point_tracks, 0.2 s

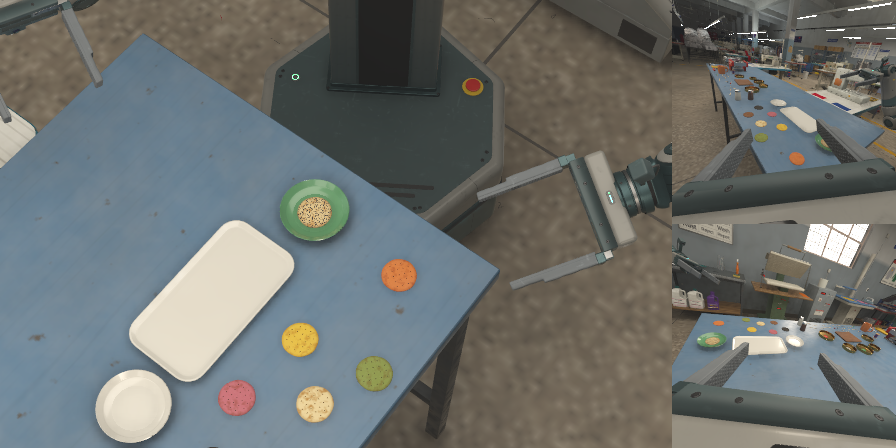R -409 -186 1609, 45 89 -10, -86 40 -31, 128. L 226 20 1523, -93 35 14, -32 -93 17, 118. Camera 2363, -2 -46 -89
0: (15.0, 21.3, 1.621)
1: (97.9, 75.4, 1.632)
2: (0.9, 113.0, 1.586)
10: (586.1, 207.1, 1.506)
11: (484.0, 191.0, 1.534)
12: (519.3, 285.6, 1.512)

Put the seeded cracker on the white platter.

0: (14.9, 21.0, 1.622)
1: (97.7, 75.2, 1.633)
2: (0.8, 112.7, 1.586)
10: (540.5, 183.6, 1.523)
11: (440.8, 186.2, 1.557)
12: (487.2, 268.5, 1.539)
